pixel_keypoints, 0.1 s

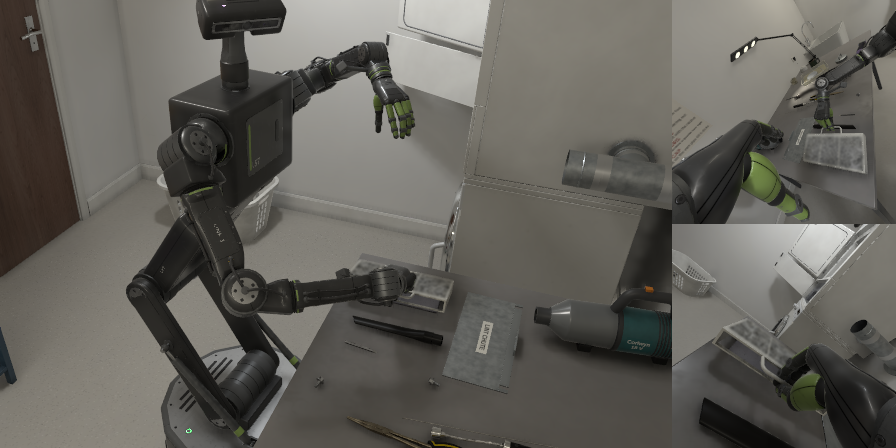R 135 180 1526, 7 67 74, 33 -72 62, 0, tips 16 47 123, 24 54 125, 5 51 124, -10 41 57, -22 41 52. L 137 -245 1639, 6 95 29, -37 -25 89, 96, tips 15 12 123, 21 -106 124, 4 -106 125, -13 -107 122, -28 -104 102. Base. Camera 1767, 4 -85 -52

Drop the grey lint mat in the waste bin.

R555548497553599496557587499t501516492i497491497m500493496r500500499l500501499 L549292500 B500500500
